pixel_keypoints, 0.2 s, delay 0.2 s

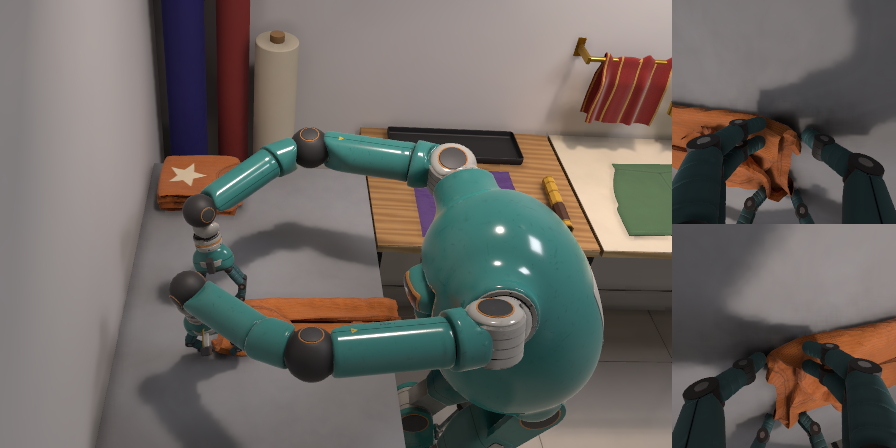R -254 174 1717, 16 86 48, 99 -15 -5, 39, tips 0 -28 145, 12 28 146, -12 27 146. L -249 263 1614, 13 59 79, -99 15 6, 39, tips 0 28 145, 12 -27 146, -12 -28 146. Base. Camera 1290, 9 -76 -65

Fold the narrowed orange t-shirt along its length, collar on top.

R377548501379616501400611501t500505500i500495500m500496500 L370641501374685501396680501t500496500i500504500m500504500 B500500500
